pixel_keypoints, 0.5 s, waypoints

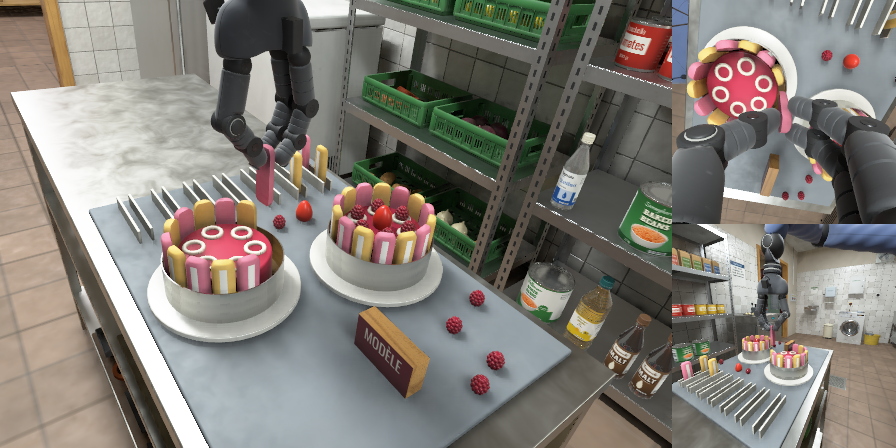R -83 -90 563, -7 82 57, 66 -39 64, 4, tips 0 -14 176, 15 13 177, -15 12 178. Base. Camera 434, 9 -83 -55

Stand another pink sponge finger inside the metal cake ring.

R429297550424442547436434541t500507497i500495498m500495498 B500500500
